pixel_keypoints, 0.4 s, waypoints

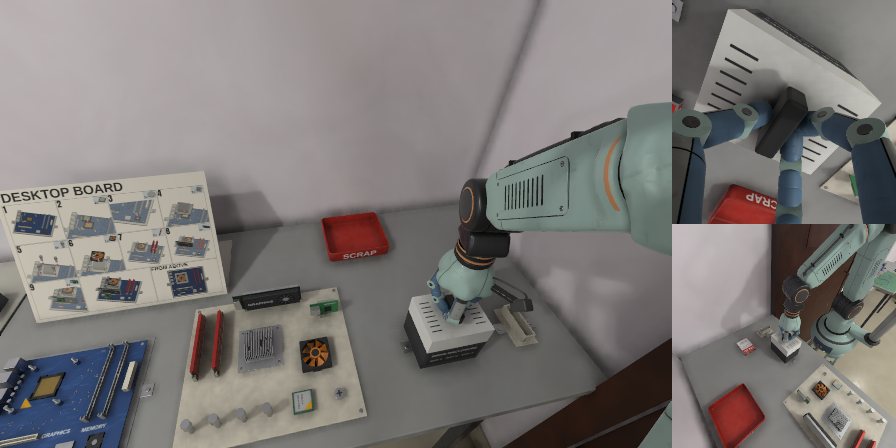R 220 162 573, 2 74 67, -98 14 -13, 13, tips 0 -19 145, 7 11 142, -7 11 142. Base. Camera 633, 0 -74 -67

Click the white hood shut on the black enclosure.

R630566502630621505597630498t500482502i518504504m482504504
